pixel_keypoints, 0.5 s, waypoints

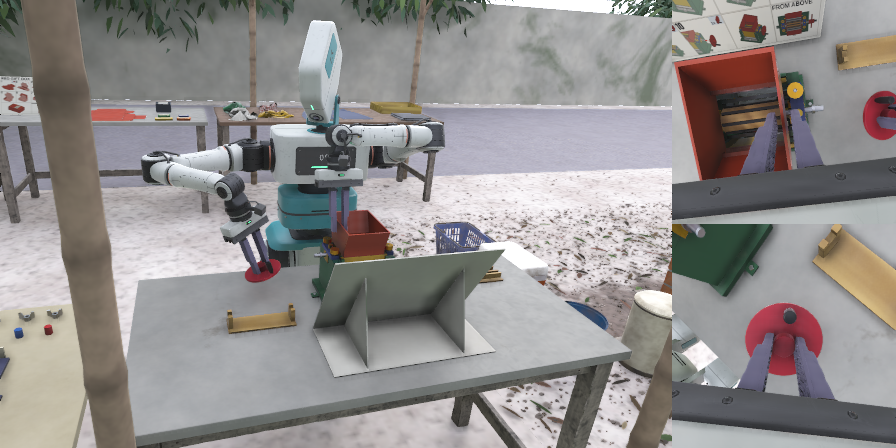R -218 122 1413, 25 86 45, -64 50 -58, 29. L 9 10 1393, 1 98 18, -96 6 -29, 20. Base. Camera 748, 5 -93 -37

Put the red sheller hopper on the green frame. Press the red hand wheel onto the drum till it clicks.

R409506488436548480430554501 L503419487496483488510482488 B500500500
